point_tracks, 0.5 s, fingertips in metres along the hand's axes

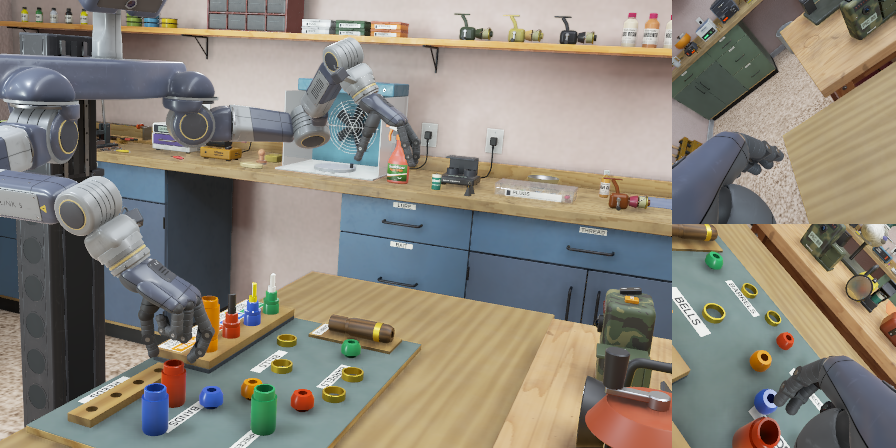R -233 180 1047, -5 98 21, 100 6 -5, 42, tips 15 18 124, 24 75 126, 6 75 125, -10 41 66, -22 40 59. L 105 -140 1557, -6 97 22, -95 -13 30, 96, tips 15 12 123, 21 -106 124, 4 -106 125, -13 -107 122, -28 -104 102. Base. Camera 511, 6 -97 -22
0: (172.9, 268.0, 1.021)
1: (151.5, 346.8, 1.049)
2: (194.2, 349.9, 1.045)
3 thumb: (0.015, 0.018, 0.124)
4 index: (0.024, 0.075, 0.126)
5 middle: (0.006, 0.075, 0.125)
6 ring: (-0.010, 0.041, 0.066)
7 little: (-0.022, 0.040, 0.059)
10: (388.4, 100.7, 1.531)
11: (358.1, 154.7, 1.574)
12: (410.6, 160.2, 1.539)
13 thumb: (0.015, 0.012, 0.123)
14 index: (0.021, -0.106, 0.124)
15 middle: (0.004, -0.106, 0.125)
16 ring: (-0.013, -0.107, 0.122)
17 little: (-0.028, -0.104, 0.102)
base: (0.000, 0.000, 0.000)

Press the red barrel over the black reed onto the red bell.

0: (173.5, 273.2, 1.023)
1: (152.8, 351.8, 1.050)
2: (194.2, 354.8, 1.047)
3 thumb: (0.015, 0.021, 0.124)
4 index: (0.024, 0.073, 0.126)
5 middle: (0.006, 0.073, 0.125)
6 ring: (-0.010, 0.040, 0.066)
7 little: (-0.021, 0.040, 0.059)
10: (388.4, 100.8, 1.531)
11: (358.2, 154.8, 1.575)
12: (410.6, 160.2, 1.540)
